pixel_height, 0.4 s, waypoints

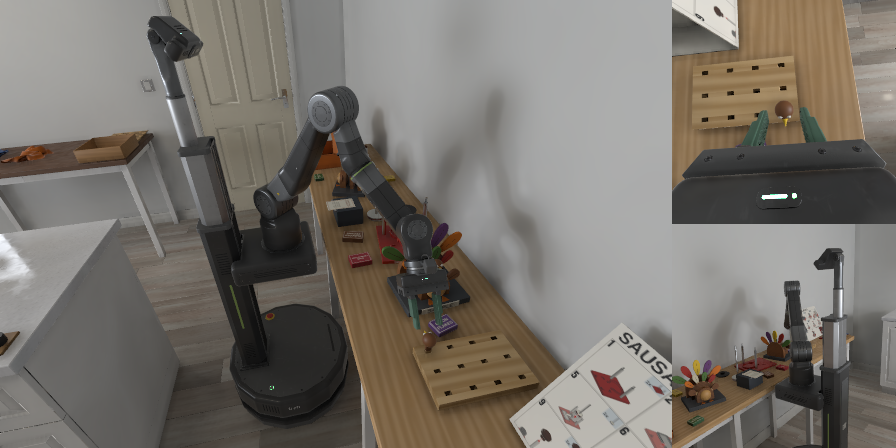R 187 632 540, 10 83 -55, -98 0 -17, 45. Base. Camera 744, -3 53 84, 100 5 0

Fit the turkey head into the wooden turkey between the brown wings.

R428338071499499500500 B500500500
